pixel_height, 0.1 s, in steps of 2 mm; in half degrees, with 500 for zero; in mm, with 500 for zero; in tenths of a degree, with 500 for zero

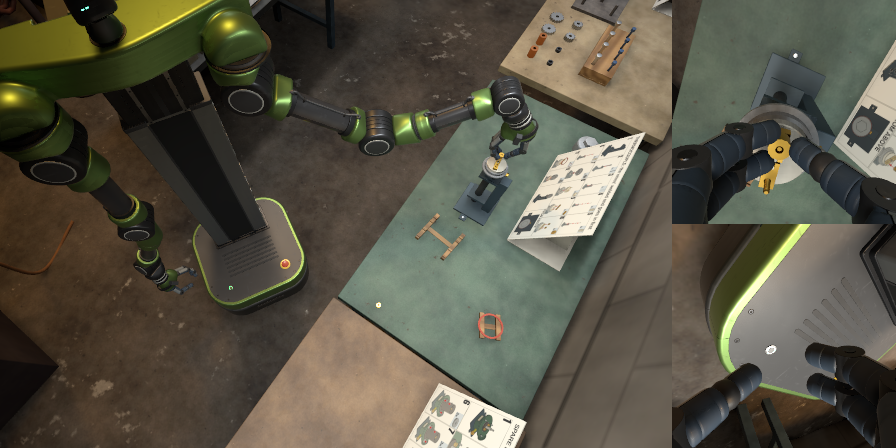R -644 1638 464, 47 84 26, 22 -40 89, 29, tips 0 -24 145, 12 23 147, -12 23 146. L 478 1018 668, 0 100 0, 96 0 -30, 7, tips 0 12 146, 12 -11 147, -12 -13 146. Base. Camera 2042, -2 92 40, 100 2 0

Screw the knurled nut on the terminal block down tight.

R190279202500500500499i500500500m500500500 L502153511500516500493t500492496i500505497m500506498 B500500500
